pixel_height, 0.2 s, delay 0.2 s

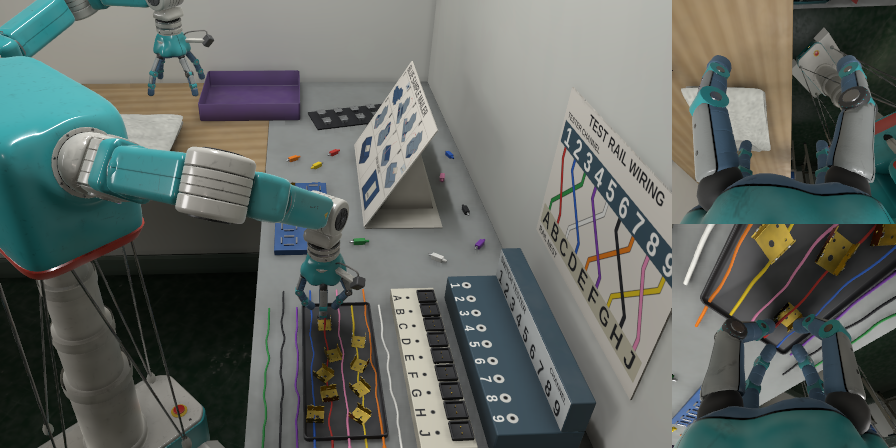R -12 818 882, 0 100 0, -100 0 -1, 31, tips 0 -22 123, 22 0 123, 0 22 123, -22 0 123. L -381 594 1424, 0 100 0, 73 0 -69, 126, tips 0 73 123, 73 0 123, 0 -73 123, -73 0 123. Base. Camera 870, 1 58 82, 100 -2 0

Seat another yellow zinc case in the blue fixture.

R324311040500495500501t500500500i500500499m500500500r500500499 L176082276 B500500500
